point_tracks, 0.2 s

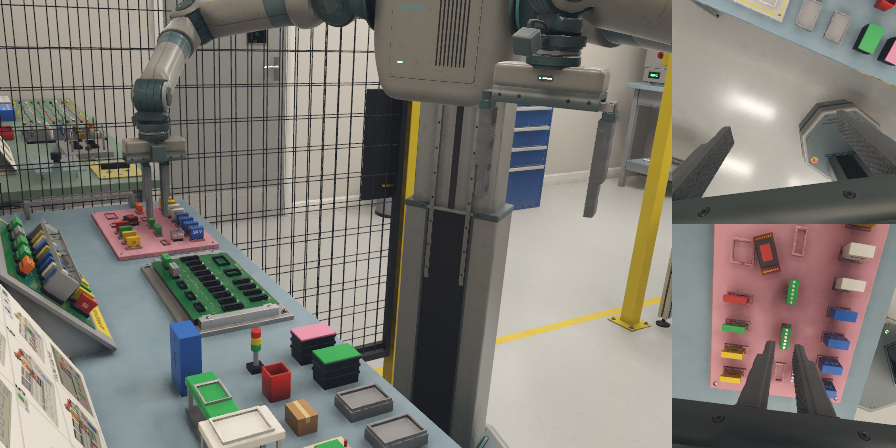R -404 -29 1489, -4 95 31, 88 -12 46, 22. L 256 -35 850, -4 95 31, -86 -19 48, 128. Base. Camera 514, 4 -95 -30
0: (153.8, 158.0, 1.452)
1: (146.9, 211.1, 1.480)
2: (165.7, 209.1, 1.499)
10: (546.1, 102.1, 0.813)
11: (478.2, 186.4, 0.886)
12: (593.1, 206.1, 0.814)
base: (0.000, 0.000, 0.000)

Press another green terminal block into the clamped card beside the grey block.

0: (153.4, 159.5, 1.462)
1: (146.6, 212.2, 1.490)
2: (165.2, 210.1, 1.509)
10: (546.1, 102.4, 0.813)
11: (478.1, 186.6, 0.885)
12: (593.1, 206.4, 0.814)
